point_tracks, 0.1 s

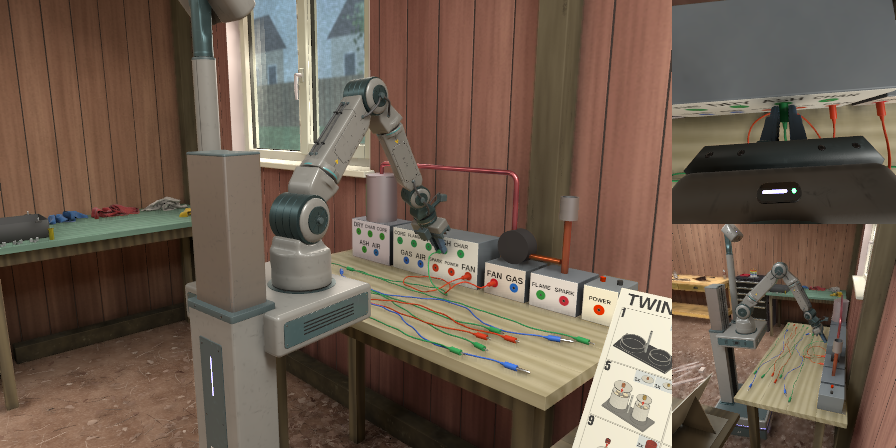R 336 79 1676, 44 74 51, 65 13 -75, 12. Base. Camera 522, -2 -98 -19
0: (426.6, 219.7, 1.615)
1: (435.7, 246.8, 1.688)
2: (443.7, 248.5, 1.664)
base: (0.000, 0.000, 0.000)

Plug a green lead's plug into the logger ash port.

0: (428.3, 220.2, 1.622)
1: (438.5, 246.3, 1.695)
2: (445.5, 247.8, 1.674)
